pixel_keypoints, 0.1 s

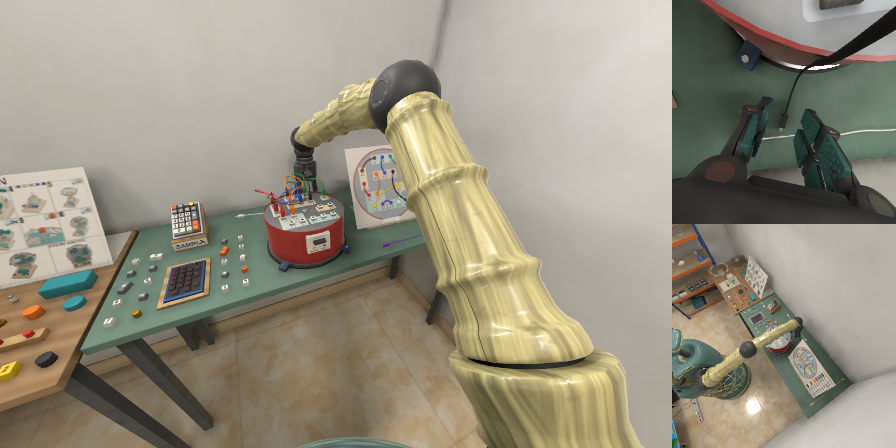R -116 -108 920, 0 83 56, -100 -1 2, 40. Base. Head -18 34. Camera 496, 0 -83 -56

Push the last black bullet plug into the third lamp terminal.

R468421499477462499463462499 B500500500
